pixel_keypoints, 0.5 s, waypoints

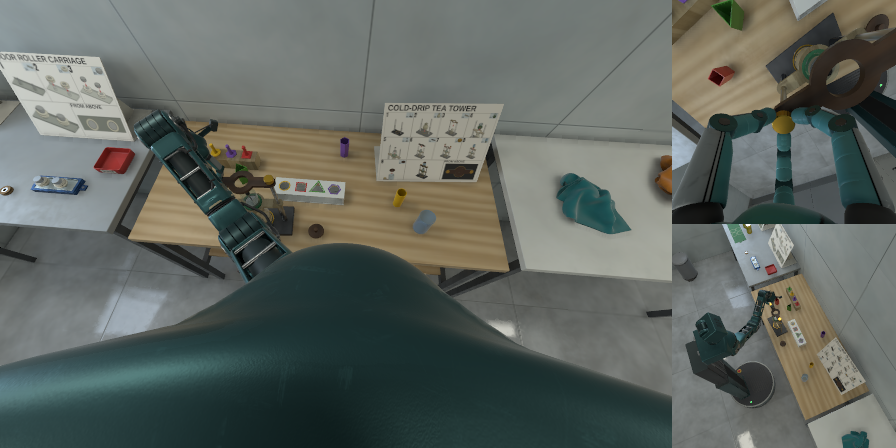R -364 -134 717, 0 43 90, 42 82 -39, 23, tips 0 -20 152, 17 10 151, -18 10 151. Base. Camera 882, 0 -43 -90

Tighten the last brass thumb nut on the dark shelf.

R350384499376423494368434503t500509497i492495496m511493495 B500500500
